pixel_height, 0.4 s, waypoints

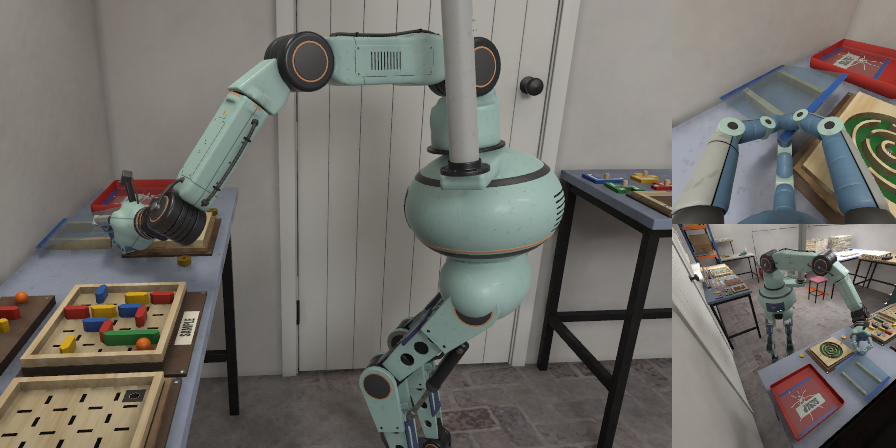R -441 404 1065, -71 32 63, 69 47 54, 0, tips 0 -8 142, 6 -2 140, -6 5 143. Base. Camera 457, 1 34 94, 100 -2 0

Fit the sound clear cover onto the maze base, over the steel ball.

R111218073512500513538t500527479i467486468m533479462 B500500500
